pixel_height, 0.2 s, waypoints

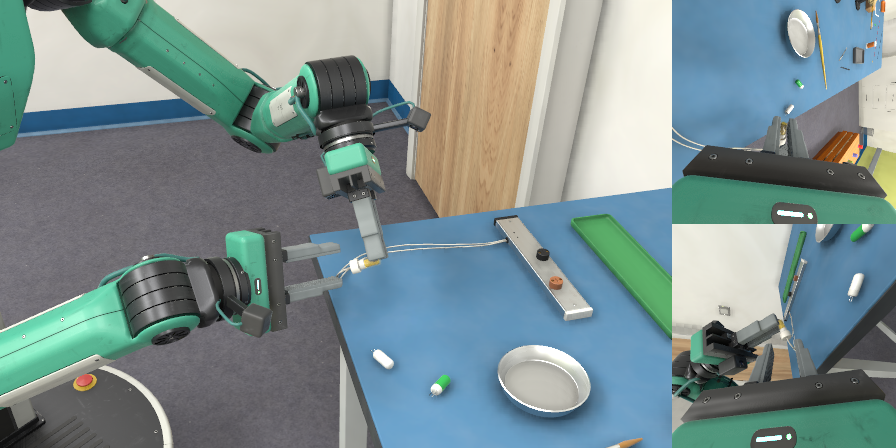R -7 529 681, 84 18 51, 6 91 -42, 31. L 50 516 696, 25 72 -64, -22 -61 -77, 11. Camera 610, 0 57 82, 100 0 0

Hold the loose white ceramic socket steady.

R332272073494487479500 L375249094501500500498
